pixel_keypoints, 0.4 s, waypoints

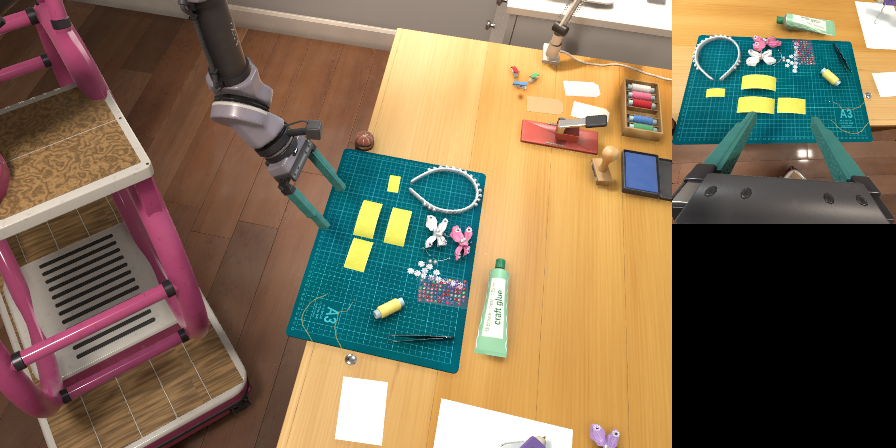R -10 -37 1168, 57 63 52, -32 76 -56, 80. Camera 1030, 1 -59 -81

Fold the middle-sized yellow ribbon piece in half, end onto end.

R472449514510483524495546525
